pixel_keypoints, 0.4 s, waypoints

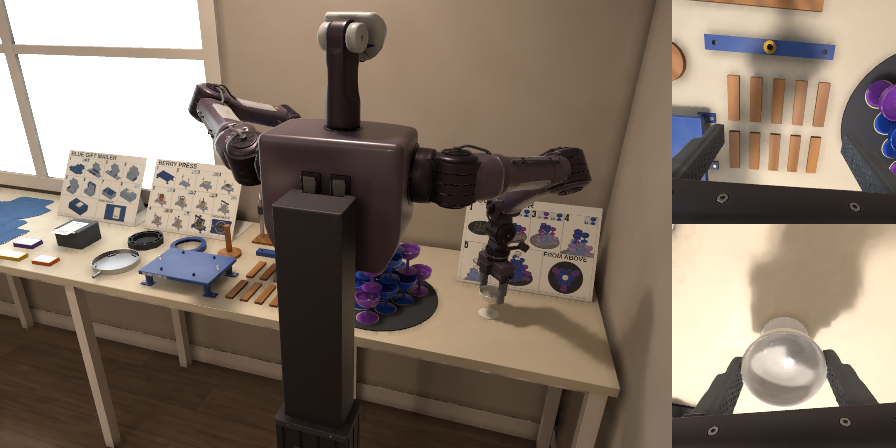R 467 207 1501, 1 91 41, 36 38 -85, 72. L -163 -75 1674, 0 91 41, 94 13 -30, 110. Base. Camera 877, -1 -91 -41

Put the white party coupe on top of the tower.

R657493470643539469661558473 L449414500 B500500500
